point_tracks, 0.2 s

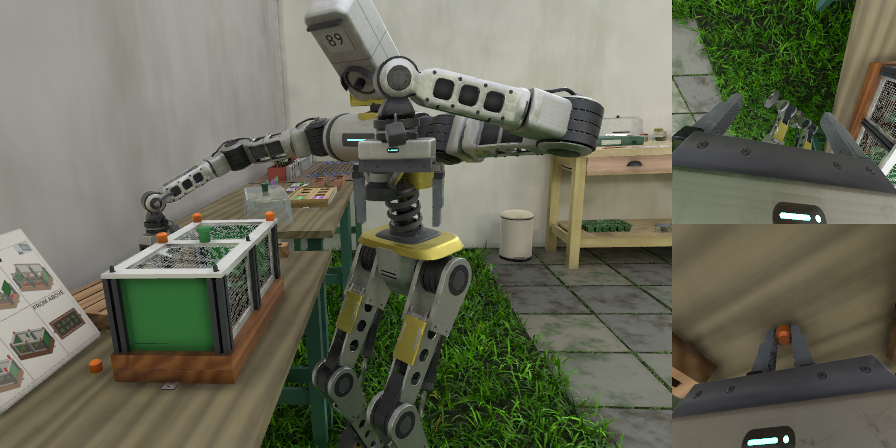R -524 138 1412, 5 97 23, -36 23 -90, 21. L 98 -12 739, 5 97 23, -93 -4 36, 110. Base. Camera 457, -5 -97 -23
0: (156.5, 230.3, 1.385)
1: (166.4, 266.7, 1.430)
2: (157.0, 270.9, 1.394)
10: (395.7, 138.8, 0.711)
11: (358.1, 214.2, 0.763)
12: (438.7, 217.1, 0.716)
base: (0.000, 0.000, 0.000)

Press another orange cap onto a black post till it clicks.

0: (156.0, 221.2, 1.373)
1: (163.6, 259.1, 1.409)
2: (158.9, 261.1, 1.391)
10: (395.9, 138.8, 0.711)
11: (358.2, 214.2, 0.763)
12: (438.8, 217.1, 0.716)
